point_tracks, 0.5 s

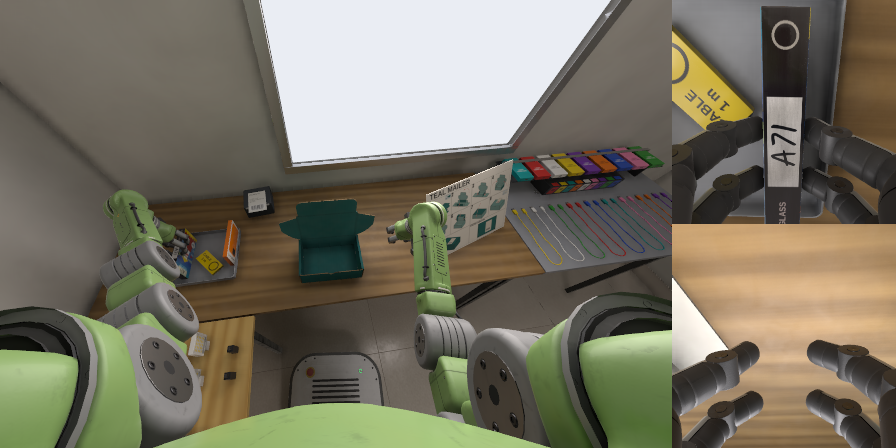R 240 45 850, -4 25 97, -99 8 -6, 30, tips 19 -23 146, 18 23 147, -18 22 146, -18 -23 146. L -593 94 839, 0 57 82, -99 12 -9, 20, tips 18 17 147, 18 -19 147, -18 -19 146, -18 18 146. Base. Camera 832, 0 -57 -82
0: (409.4, 227.5, 0.734)
1: (404.5, 234.4, 0.852)
2: (391.7, 235.6, 0.849)
3: (0.019, -0.023, 0.146)
4: (0.018, 0.023, 0.147)
5: (-0.018, 0.022, 0.146)
6: (-0.018, -0.023, 0.146)
10: (155.8, 230.7, 0.741)
11: (171.1, 248.9, 0.837)
12: (182.3, 247.5, 0.841)
13: (0.018, 0.017, 0.147)
14: (0.018, -0.019, 0.147)
15: (-0.018, -0.019, 0.146)
16: (-0.018, 0.018, 0.146)
base: (0.000, 0.000, 0.000)

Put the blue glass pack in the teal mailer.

0: (409.5, 227.6, 0.734)
1: (404.6, 234.4, 0.852)
2: (391.8, 235.6, 0.849)
4: (0.018, 0.023, 0.146)
5: (-0.018, 0.023, 0.146)
10: (147.4, 223.3, 0.706)
11: (166.6, 242.9, 0.803)
12: (173.9, 242.0, 0.806)
13: (0.018, 0.013, 0.145)
14: (0.018, -0.012, 0.144)
15: (-0.018, -0.014, 0.145)
16: (-0.018, 0.014, 0.145)
